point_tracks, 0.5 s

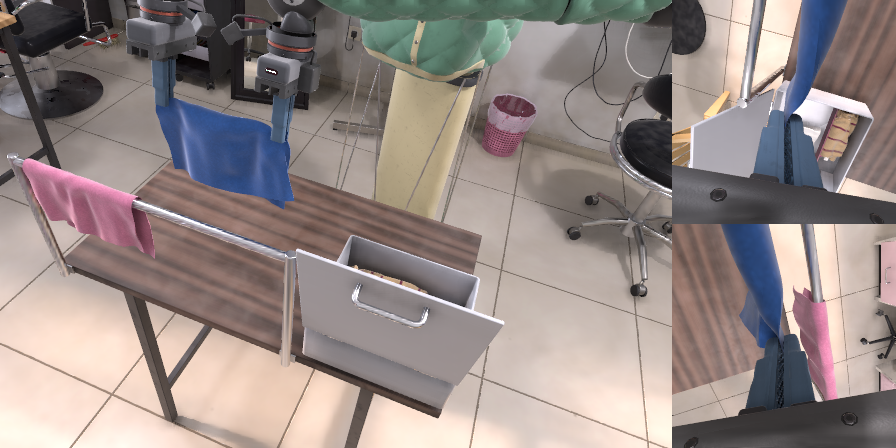R -278 -206 789, -17 83 53, -32 46 -83, 3. L -86 -141 751, -17 83 53, 32 -46 83, 3. Camera 1653, 10 -72 -69
0: (162.0, 18.0, 0.726)
1: (167.6, 94.4, 0.798)
2: (159.0, 97.9, 0.780)
10: (288.6, 52.8, 0.687)
11: (282.3, 129.6, 0.760)
12: (276.1, 134.1, 0.742)

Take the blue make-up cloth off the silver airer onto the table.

0: (149.1, 18.2, 0.744)
1: (156.2, 92.8, 0.817)
2: (146.7, 96.4, 0.797)
10: (271.6, 51.6, 0.705)
11: (267.2, 126.7, 0.778)
12: (260.5, 131.3, 0.758)
